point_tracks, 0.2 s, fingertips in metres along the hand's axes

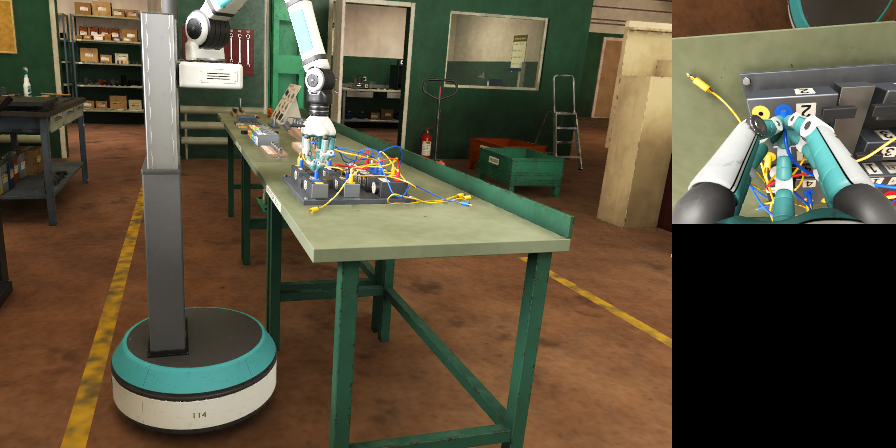R -57 -180 1741, -4 96 26, 68 -16 72, 3, tips 0 -10 148, 10 -3 148, 6 8 148, -5 7 148, -8 -3 148. Base. Camera 1259, 4 -96 -26
0: (317.7, 124.4, 1.710)
1: (313.5, 164.4, 1.733)
2: (318.9, 163.7, 1.750)
3 thumb: (0.000, -0.010, 0.148)
4 index: (0.010, -0.003, 0.148)
5 middle: (0.006, 0.008, 0.148)
6 ring: (-0.005, 0.007, 0.148)
7 little: (-0.008, -0.003, 0.148)
base: (0.000, 0.000, 0.000)

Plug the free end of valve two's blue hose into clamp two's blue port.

0: (317.6, 124.6, 1.710)
1: (313.9, 164.5, 1.734)
2: (318.5, 163.9, 1.749)
3 thumb: (0.000, -0.008, 0.147)
4 index: (0.000, -0.001, 0.143)
5 middle: (0.002, -0.001, 0.142)
6 ring: (-0.001, 0.000, 0.143)
7 little: (-0.005, -0.002, 0.145)
